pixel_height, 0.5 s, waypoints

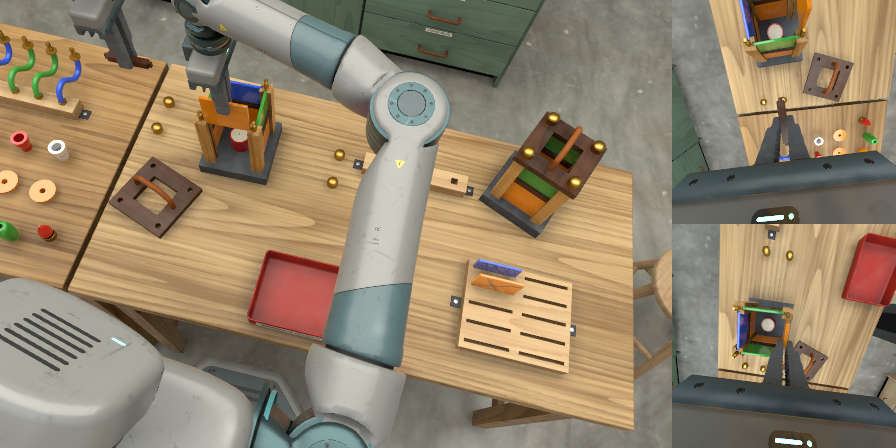R -146 812 588, 0 100 0, -19 0 -98, 5. L -334 807 682, 0 100 0, -19 0 -98, 13. Base. Camera 1053, 7 91 40, 100 -8 0

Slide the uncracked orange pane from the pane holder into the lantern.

R228132150500501499495 L126056247500500500487 B500499500
